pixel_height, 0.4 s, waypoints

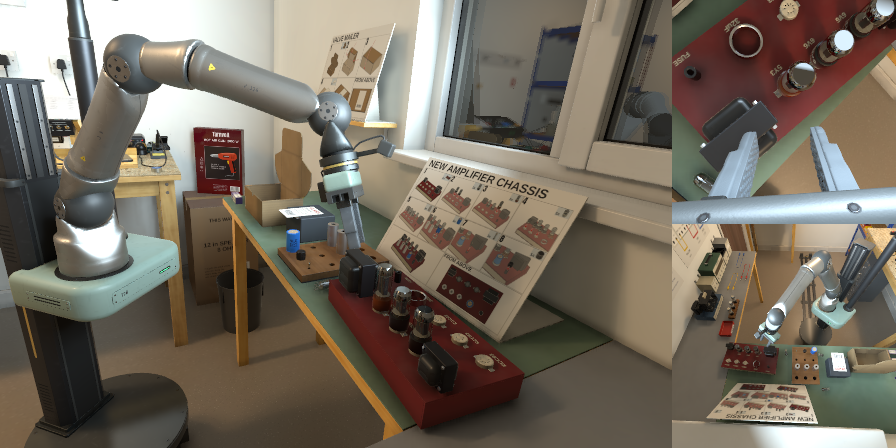R 50 243 624, 27 93 -23, -22 -17 -96, 42. Base. Camera 411, 2 33 94, 100 -6 0

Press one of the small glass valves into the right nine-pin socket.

R337223171493473538500 B500500500
